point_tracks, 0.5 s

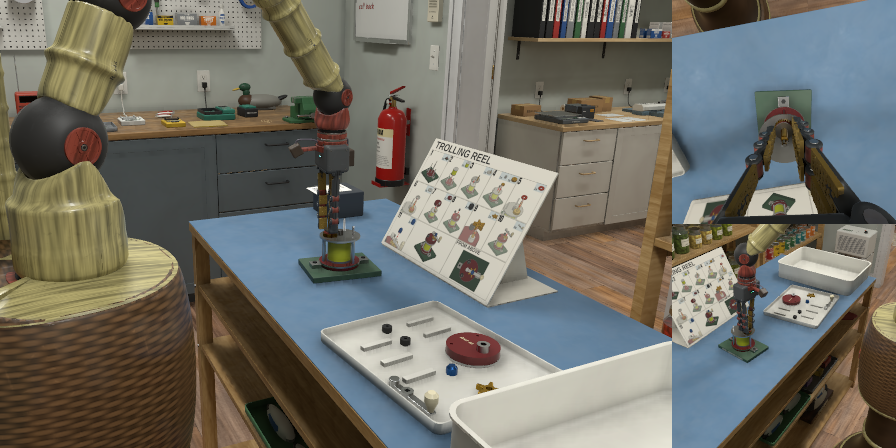R -12 -4 1451, -2 95 31, -32 -30 90, 25. Camera 553, 2 -95 -30
0: (330.6, 168.2, 1.414)
1: (332.9, 224.0, 1.431)
2: (326.6, 218.0, 1.471)

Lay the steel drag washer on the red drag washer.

0: (330.4, 169.6, 1.415)
1: (332.5, 225.0, 1.434)
2: (326.8, 219.6, 1.470)
